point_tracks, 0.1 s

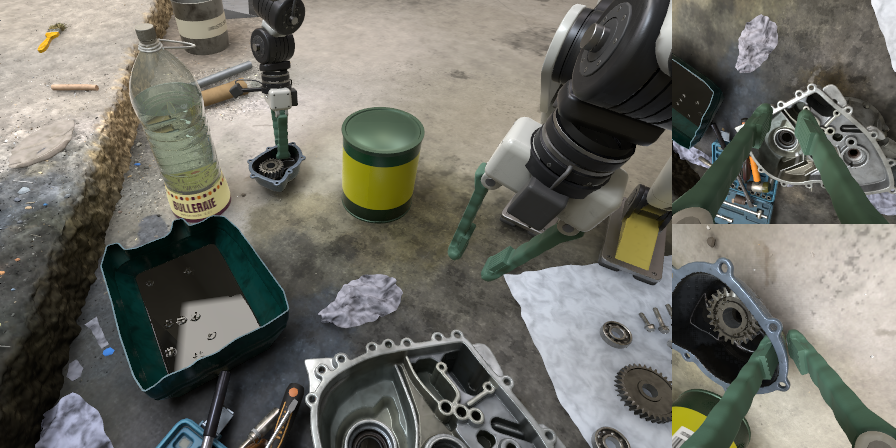R -135 -180 1029, 1 85 52, -31 -49 81, 7. L 159 34 461, -18 55 81, 82 55 -19, 26. Camera 664, 0 -69 -72
0: (277.0, 103.0, 0.967)
1: (282.3, 153.1, 1.018)
2: (280.0, 149.3, 1.040)
10: (539.2, 186.9, 0.363)
11: (495.1, 265.2, 0.456)
12: (458.8, 242.1, 0.465)

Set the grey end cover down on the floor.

0: (277.5, 106.4, 0.973)
1: (282.1, 155.5, 1.027)
2: (280.5, 152.7, 1.043)
10: (539.6, 186.9, 0.363)
11: (495.4, 265.2, 0.456)
12: (459.0, 242.1, 0.465)
